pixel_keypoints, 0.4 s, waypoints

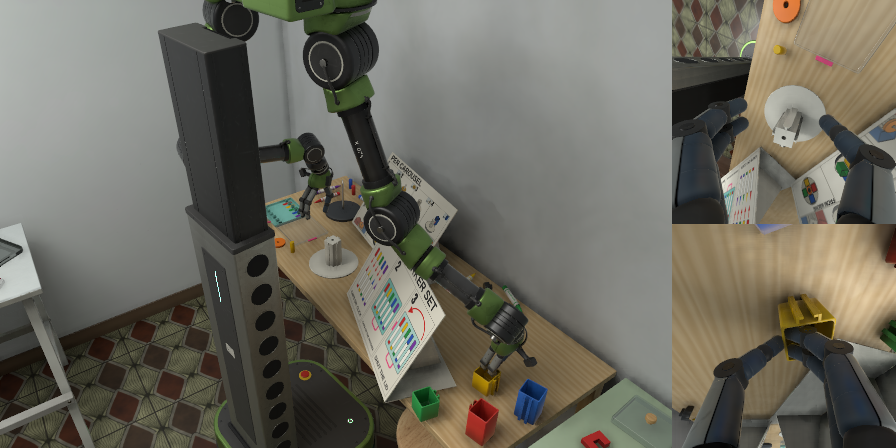R 402 365 1427, -14 75 65, -78 32 -54, 0, tips 0 -7 145, 12 7 147, -12 9 146. L -67 -42 1851, -15 91 38, 65 -20 74, 79, tips 0 49 145, 12 -48 147, -12 -47 147. Base. Camera 1169, -3 -83 -56

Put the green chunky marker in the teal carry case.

R672666499659705500652713497t500497500i500502500m500502500 L484428500490475502468484498t500501500i500500500m500500500 B500500500
